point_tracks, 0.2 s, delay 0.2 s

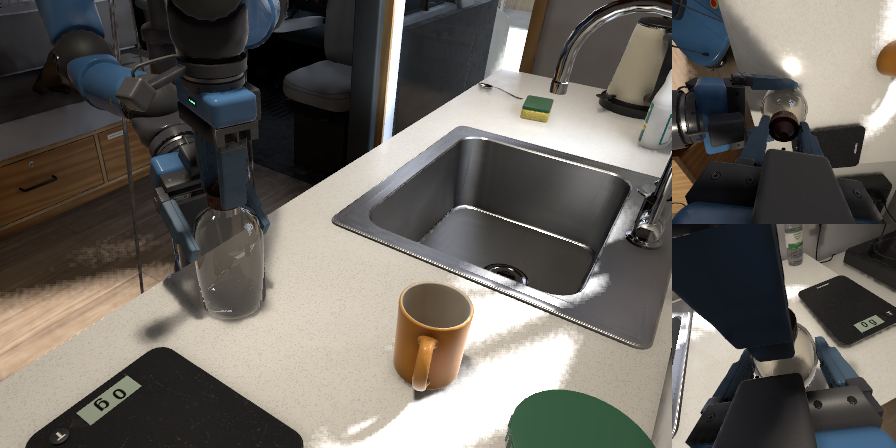R -134 14 653, 52 80 -29, -78 31 -54, 85. L -131 -43 615, -4 84 54, 59 46 -66, 41. Camera 1383, 4 -84 -54
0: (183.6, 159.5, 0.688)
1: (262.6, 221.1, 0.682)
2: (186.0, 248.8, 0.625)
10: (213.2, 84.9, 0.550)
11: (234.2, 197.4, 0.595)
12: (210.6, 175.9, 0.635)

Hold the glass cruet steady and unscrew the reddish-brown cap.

0: (183.3, 158.9, 0.689)
1: (265.2, 219.5, 0.684)
2: (182.2, 249.3, 0.623)
10: (213.8, 79.7, 0.546)
11: (232.3, 190.9, 0.595)
12: (214.1, 174.6, 0.627)
